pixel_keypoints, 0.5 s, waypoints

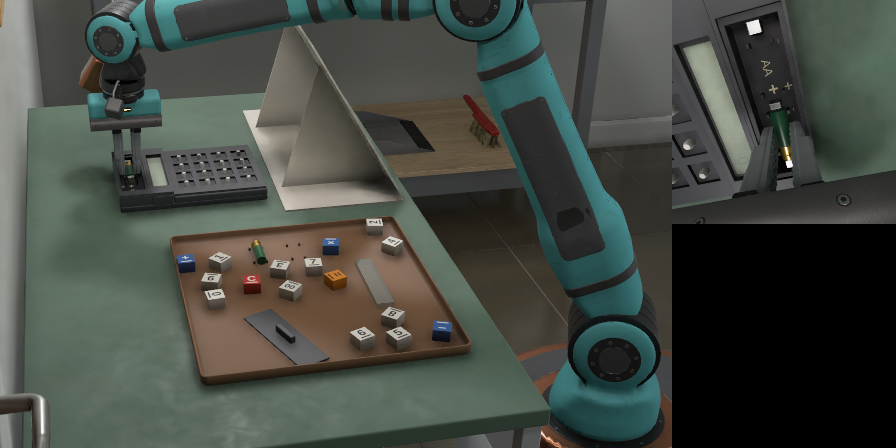R -335 -94 1810, -2 89 46, -97 10 -22, 13. Base. Camera 791, 2 -89 -46

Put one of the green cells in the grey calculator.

R288309500307412501280415499
